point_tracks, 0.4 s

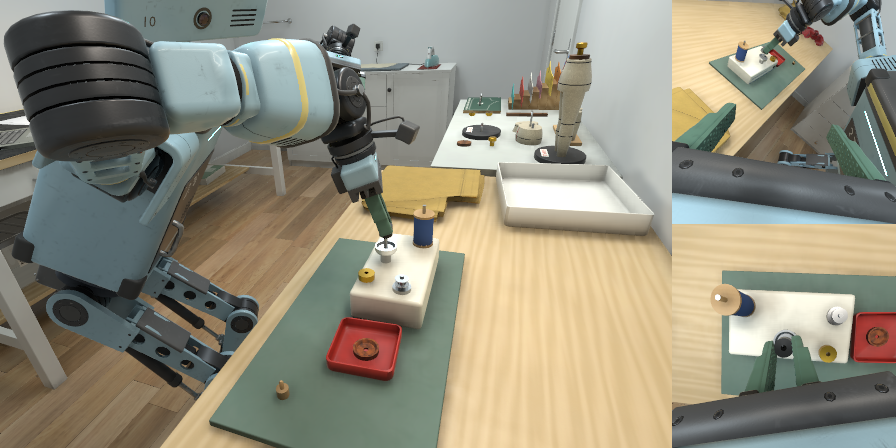R 77 -1 631, 39 83 40, -8 46 -88, 20. L -1 -314 924, -3 80 -60, -97 -17 -17, 110. Camera 420, -6 -89 -45
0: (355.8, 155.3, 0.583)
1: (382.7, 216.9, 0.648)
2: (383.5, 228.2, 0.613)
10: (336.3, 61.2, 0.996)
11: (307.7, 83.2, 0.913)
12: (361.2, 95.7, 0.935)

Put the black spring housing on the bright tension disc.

0: (359.0, 161.8, 0.587)
1: (384.0, 225.6, 0.645)
2: (384.5, 231.4, 0.627)
10: (336.4, 61.2, 0.996)
11: (307.7, 83.2, 0.913)
12: (361.3, 95.7, 0.935)
